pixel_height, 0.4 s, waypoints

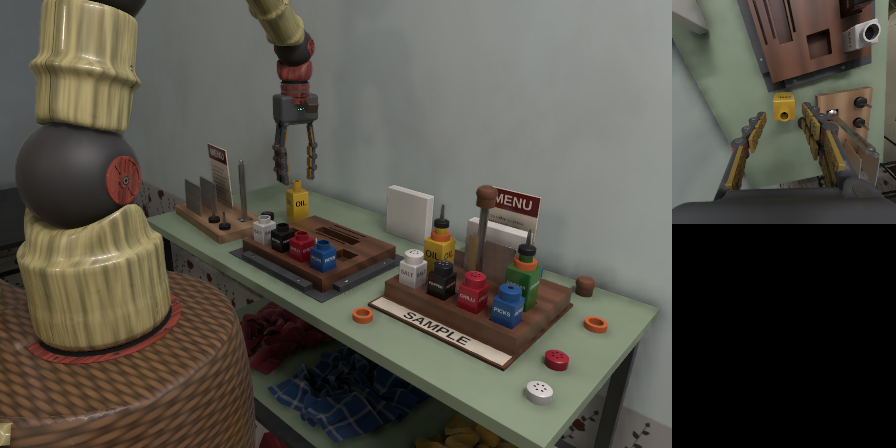R -89 333 1157, 0 100 -1, -86 -1 -52, 58. Base. Camera 460, 0 37 93, 100 -1 0

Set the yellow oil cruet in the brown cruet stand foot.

R296192078500500500479 B500500500
